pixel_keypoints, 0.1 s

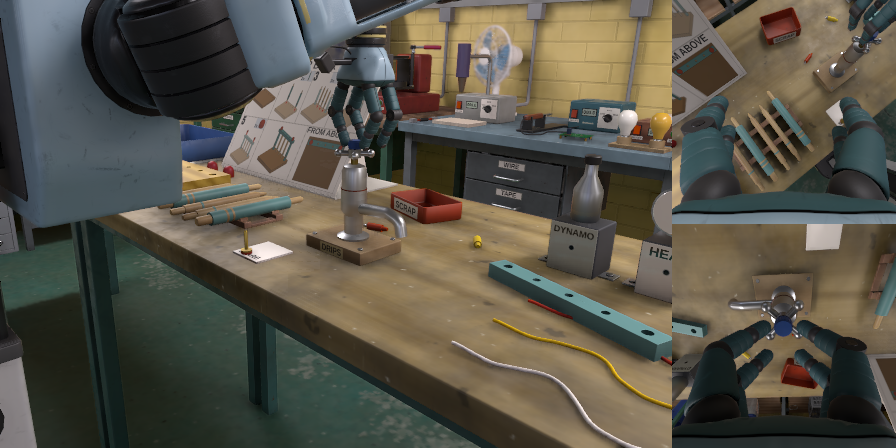R 43 -133 881, -1 95 30, -66 -23 72, 26, tips 19 -21 131, 19 21 131, -19 20 131, -19 -21 131. L -163 -252 998, 58 76 29, 9 30 -95, 112, tips 19 66 131, 19 -66 131, -19 -66 131, -19 66 131. Base. Camera 1174, 1 -95 -30

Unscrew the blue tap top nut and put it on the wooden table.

R528249500536373503517367498t500505500i500494500m500496500r500505500 L361194500 B500500500
